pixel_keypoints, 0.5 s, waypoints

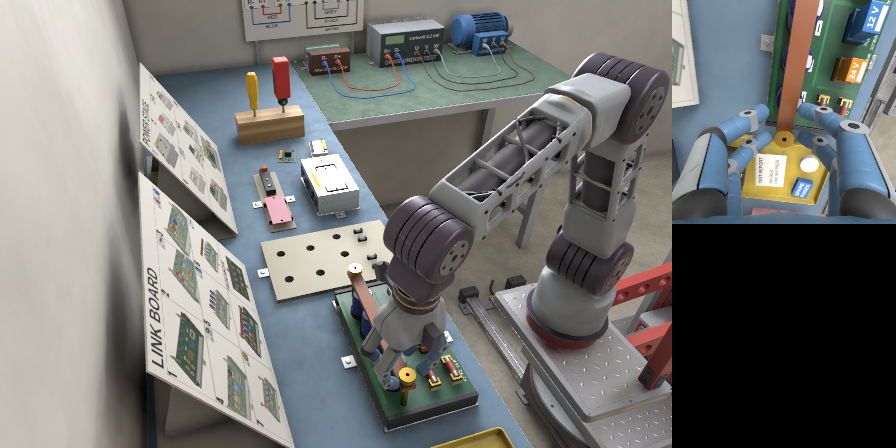R 95 204 737, -3 75 66, 89 -28 36, 31, tips 18 -24 147, 18 24 147, -18 24 147, -18 -24 147. Base. Camera 715, 0 -79 -62

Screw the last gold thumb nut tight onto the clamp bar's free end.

R575631500552716503575699498t500505500i500495500m500494500r500505500 B500500500
